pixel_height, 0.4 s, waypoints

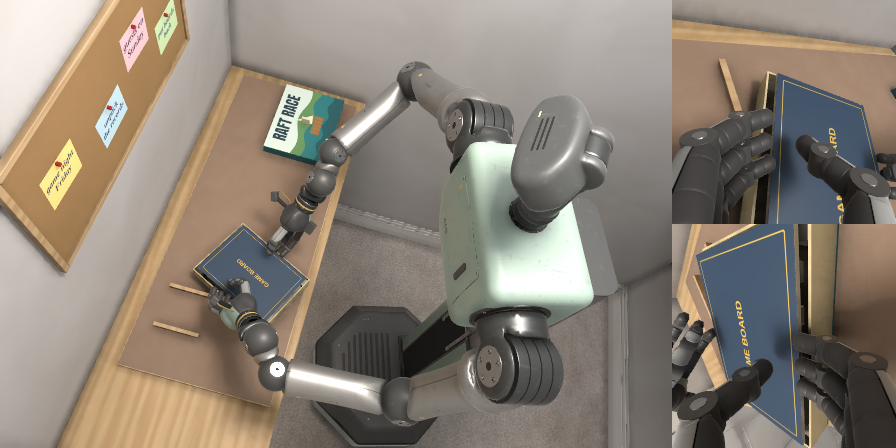R 17 1320 574, -45 74 -50, 46 67 58, 18, tips 0 -19 145, 23 17 146, 0 17 146, -23 17 147. L -99 1307 446, -41 60 69, 60 -39 70, 20, tips 0 20 145, 23 -18 147, 0 -18 147, -23 -14 145. Base. Camera 1408, 12 89 44, 99 -14 0

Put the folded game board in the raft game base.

R273247089498501501495t500500500i500499499m500495499r500492498 L219293097502500499499t500500500i500500500m500500500r500516492 B500500500
